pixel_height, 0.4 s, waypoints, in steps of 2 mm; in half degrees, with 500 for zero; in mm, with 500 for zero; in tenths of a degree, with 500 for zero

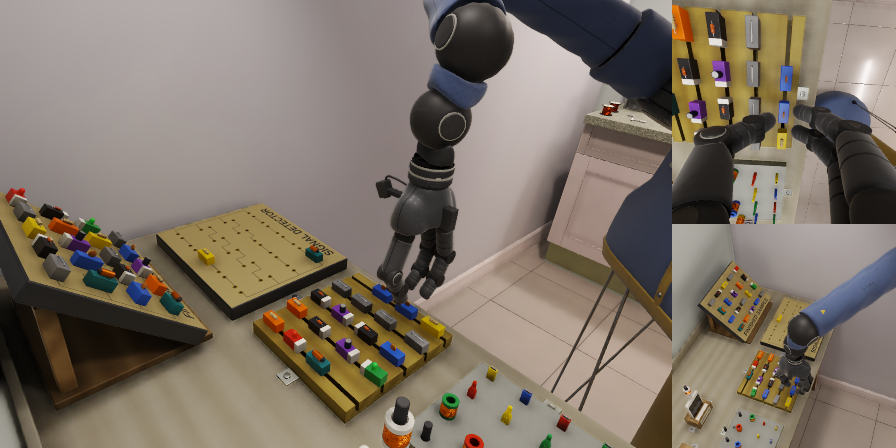R 143 406 567, 0 100 0, 74 0 67, 21, tips 0 -23 177, 15 21 178, -15 21 178. Base. Camera 1261, 3 47 88, 100 -7 0

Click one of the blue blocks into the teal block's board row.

R407300413500501500501t500500500i500500500m500499500 B500500500
